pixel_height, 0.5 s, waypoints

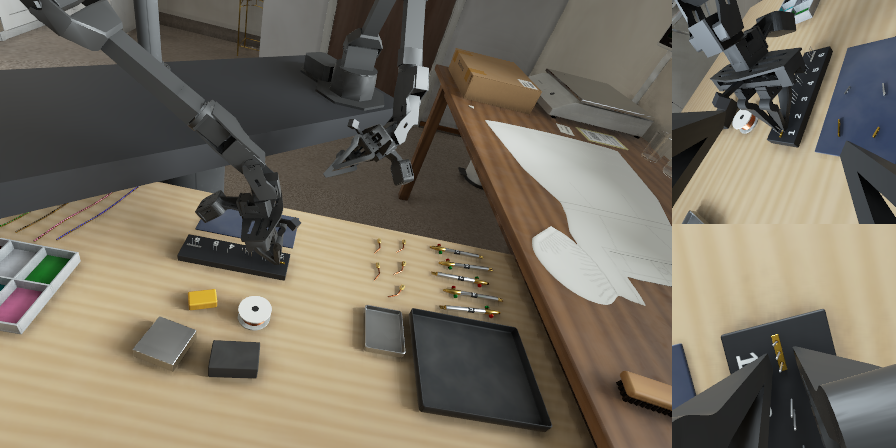R -4 530 523, 29 96 -6, -7 -4 -100, 14. L 84 404 664, -68 42 -60, -13 74 66, 66. Camera 558, 13 63 77, 98 -21 0

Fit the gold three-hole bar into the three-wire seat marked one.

R275241067500500499552 L333169153
